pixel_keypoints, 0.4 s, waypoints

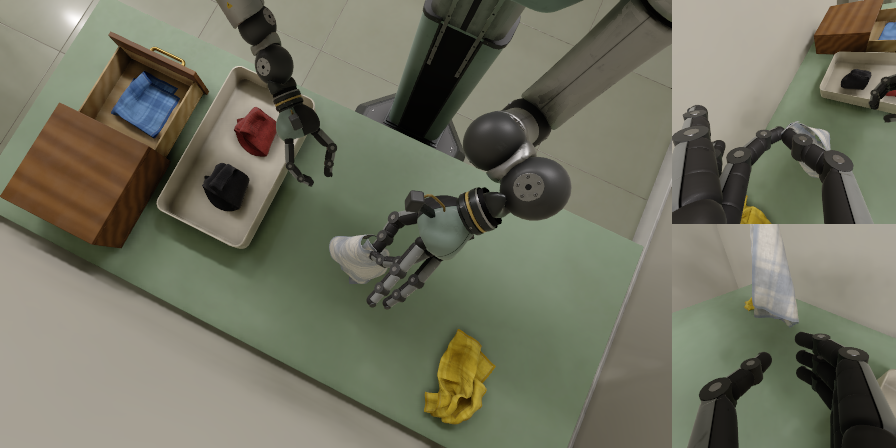R -41 -109 808, 35 90 26, -92 38 -5, 27, tips 0 -23 145, 23 21 146, 0 22 147, -23 21 146. L 68 41 585, -74 36 57, 1 -84 54, 0, tips 0 6 142, 23 -89 140, 0 -6 148, -23 -78 145. Base. Camera 1783, 0 -14 -99

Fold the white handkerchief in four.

R468347498495424497477433498t500500500i500500500m500501500r500501500 L613489505546533501549554496t500478487i500499500m500541468r500500500 B500500500
